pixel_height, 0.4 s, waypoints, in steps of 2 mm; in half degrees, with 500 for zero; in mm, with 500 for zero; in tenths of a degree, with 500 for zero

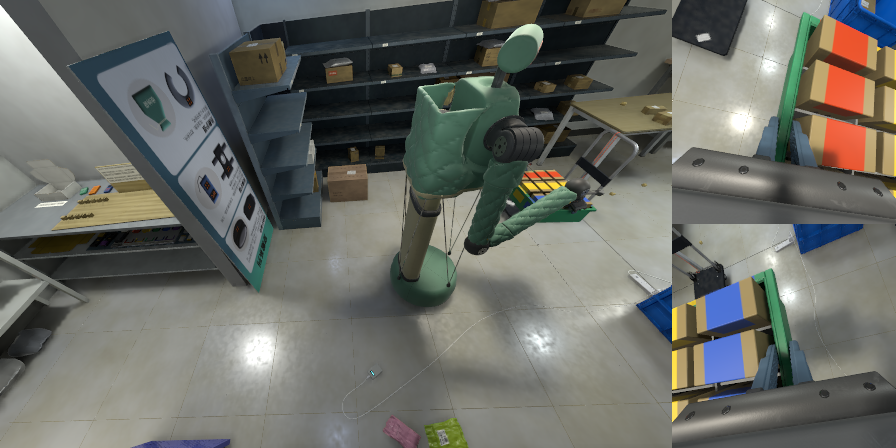R 1170 976 921, 49 86 13, -1 15 -99, 17. L 1112 975 1278, 49 87 -11, 3 -14 -99, 17. Base. Camera 1937, -7 72 69, 100 9 0

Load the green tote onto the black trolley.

R570206484505498499483 L524171484496501498483 B513504498
